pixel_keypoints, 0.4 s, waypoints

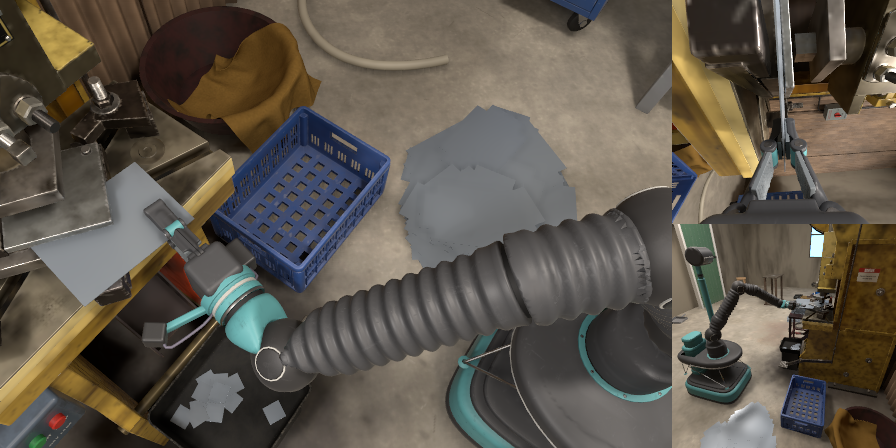R -215 -11 657, -69 -67 27, 8 -45 -89, 1. Camera 1332, 4 -46 -89

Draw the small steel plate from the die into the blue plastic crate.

R385607488327505489325496495
